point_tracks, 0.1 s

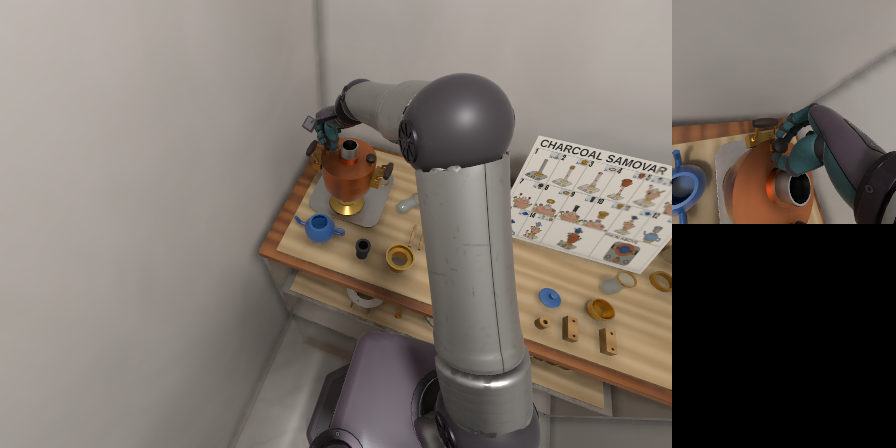R -19 -214 828, 0 51 86, -48 -75 45, 23, tips 15 27 125, 24 64 126, 6 65 125, -10 40 66, -21 39 60. Base. Camera 857, 0 -51 -86
0: (326.7, 105.1, 0.725)
1: (331.7, 148.0, 0.818)
2: (324.1, 137.8, 0.838)
3: (0.015, 0.027, 0.125)
4: (0.024, 0.064, 0.126)
5: (0.006, 0.065, 0.125)
6: (-0.010, 0.040, 0.066)
7: (-0.021, 0.039, 0.060)
base: (0.000, 0.000, 0.000)

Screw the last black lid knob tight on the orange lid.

0: (326.4, 105.4, 0.726)
1: (331.2, 148.0, 0.820)
2: (324.0, 138.1, 0.839)
3: (0.015, 0.025, 0.124)
4: (0.024, 0.064, 0.125)
5: (0.006, 0.060, 0.125)
